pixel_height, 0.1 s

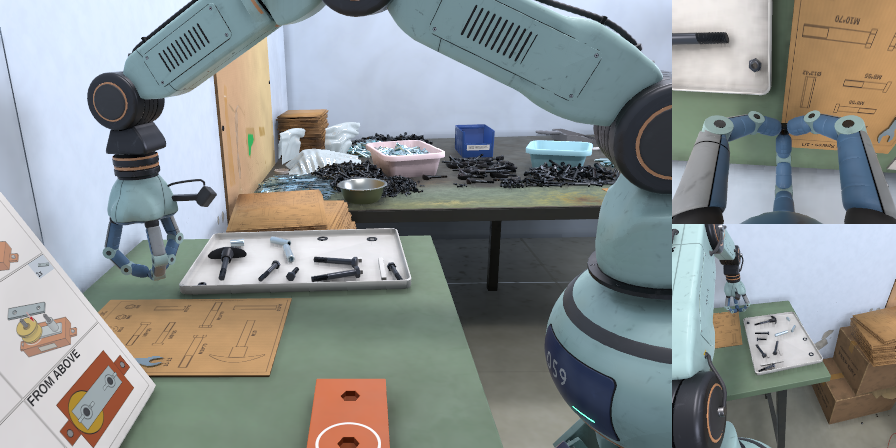R -276 310 756, 0 100 -1, -46 0 -89, 9, tips 0 -12 132, 11 6 132, -11 6 132. Base. Camera 351, -1 30 95, 100 3 0

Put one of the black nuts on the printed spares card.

R127291034500507500491t500503498i496498497m504497497 B500500500
